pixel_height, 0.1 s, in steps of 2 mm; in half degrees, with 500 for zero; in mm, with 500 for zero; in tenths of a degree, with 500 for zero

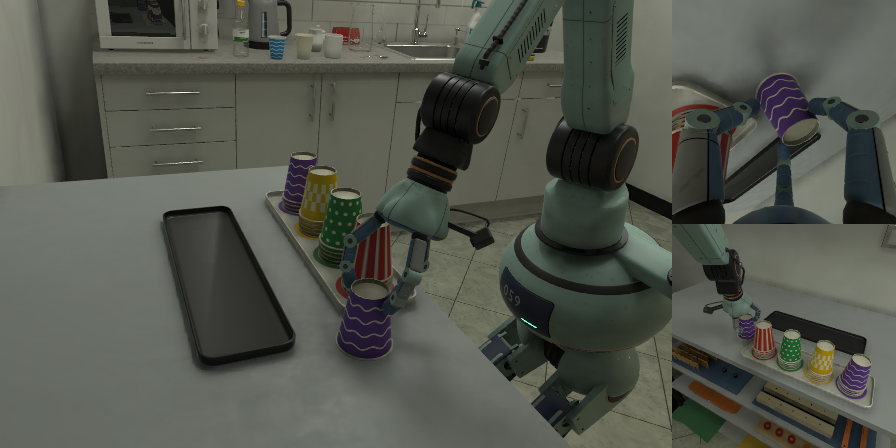R 85 383 587, -31 91 -26, -69 -41 -60, 63, tips 0 -39 147, 34 20 146, -35 20 146. Base. Camera 1306, 3 44 90, 100 -7 0

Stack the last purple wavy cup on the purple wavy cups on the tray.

R380292460500500500492t500504500i497499500m503498500 B500500500
